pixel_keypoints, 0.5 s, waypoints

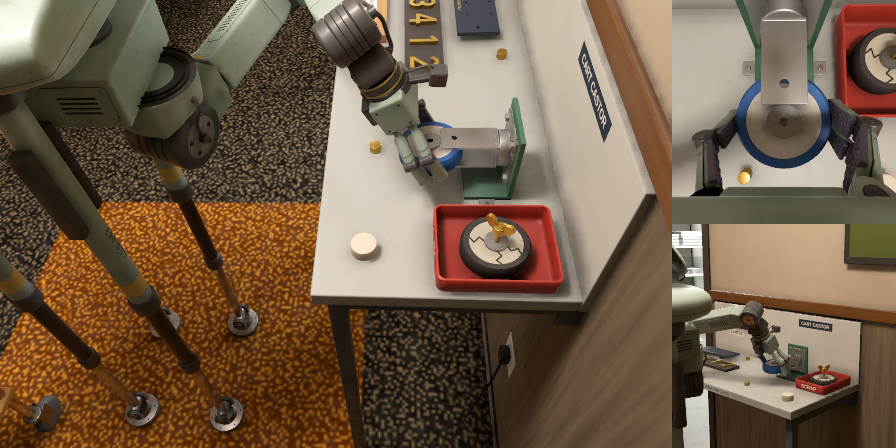R 150 -116 864, 55 53 64, -8 80 -60, 99. Camera 1549, -8 -60 -79

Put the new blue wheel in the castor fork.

R561311497596356492596424506
